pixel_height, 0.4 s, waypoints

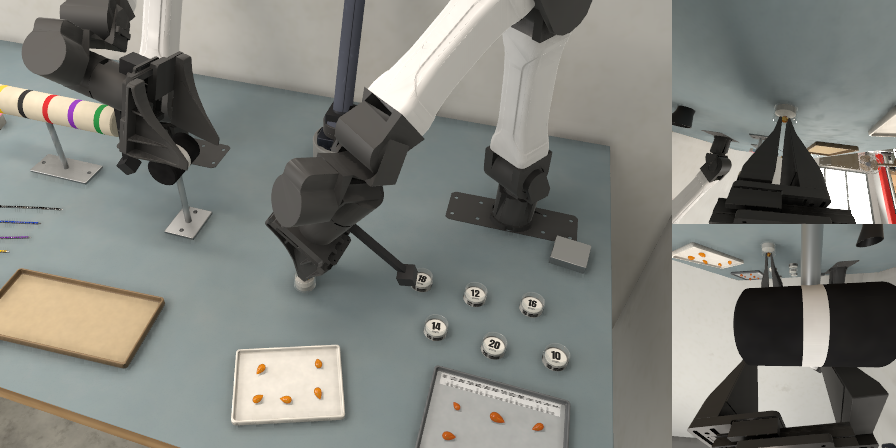R -184 467 647, 90 20 -38, 35 16 92, 75. L -39 607 555, -53 81 25, -42 1 -91, 7. Camera 633, 0 68 73, 100 0 0

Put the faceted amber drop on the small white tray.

R195149166 L300279062500485503499
